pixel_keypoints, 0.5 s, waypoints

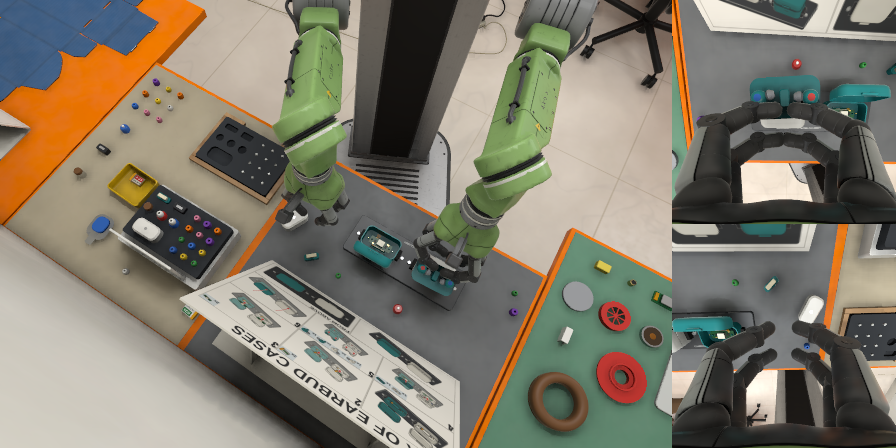R -36 -30 796, -1 35 94, -85 -49 18, 18, tips 18 -17 146, 18 17 146, -18 16 147, -18 -17 147. L 183 71 767, -17 57 80, -85 -50 18, 4, tips 19 10 131, 18 -10 131, -18 -6 130, -18 6 130. Base. Camera 853, 0 -35 -94

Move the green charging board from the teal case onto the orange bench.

R547452541547498536533486535t500501500i500500500m500500500r500500500 L678573470638620473648628474t500494496i501512493m500509495r500491495
